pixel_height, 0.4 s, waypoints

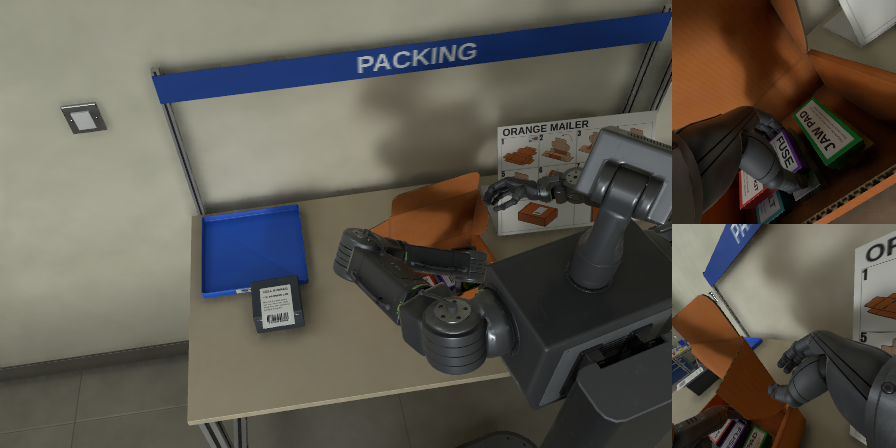R 334 1152 1032, -80 41 -44, -48 0 88, 24, tips 13 22 104, 17 58 105, 4 58 105, -10 60 102, -24 58 92. L 224 1286 903, 0 100 0, 35 0 -94, 59, tips 13 -3 105, 18 -75 105, 3 -75 105, -10 -75 102, -23 -71 92. Base. Camera 1327, -4 76 65, 100 5 0

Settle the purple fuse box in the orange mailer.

R514210175500499500502t500499500i500500500m500500500r500499500l501503500 L450269081500500500508t500504500i500496500m500497500r500496500l500491498 B500500500
